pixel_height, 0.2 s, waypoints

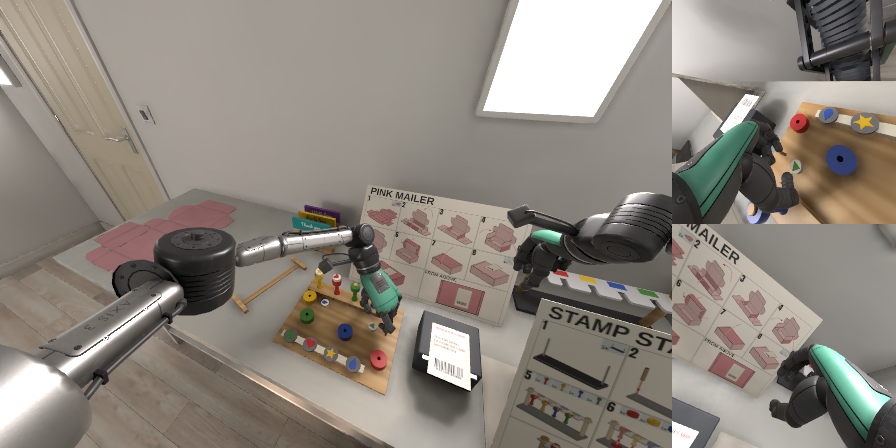R 375 355 314, -1 100 1, 45 0 90, 35, tips 15 22 124, 24 72 125, 6 72 125, -10 40 66, -22 39 60. L 92 531 327, 0 100 0, -55 0 83, 19, tips 17 -23 106, 17 -71 108, 6 -44 74, -10 -40 66, -21 -39 59. Base. Head 9 31. Camera 570, -1 58 81, 100 1 0

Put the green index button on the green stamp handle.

R524274216500500500501t500500500i500501501m500501500r500500500l500500500 L374320036500500500501t500500500i500500500m500500500r500500499l500500500 B500500500 E500500
